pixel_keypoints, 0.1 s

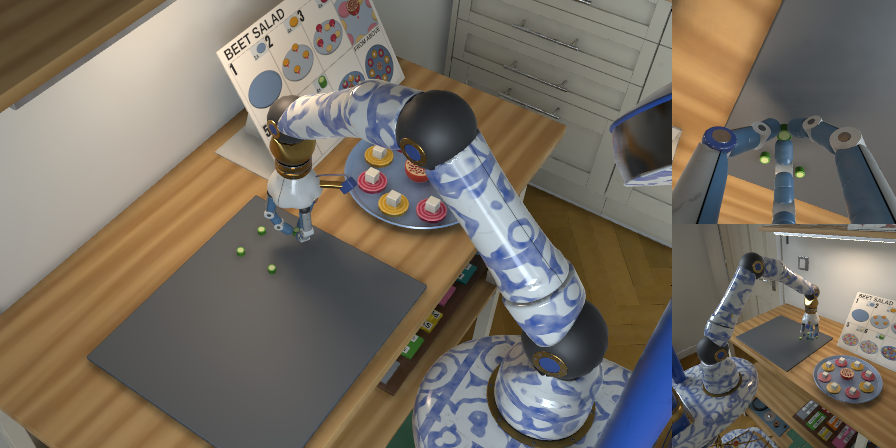R -68 8 1421, 0 67 75, -56 62 -55, 11, tips 0 -13 146, 11 6 146, -12 7 146. Base. Camera 1127, 0 -66 -75

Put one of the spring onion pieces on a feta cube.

R463425499468493497462503501t500505497i494497497m506496496 B500500500
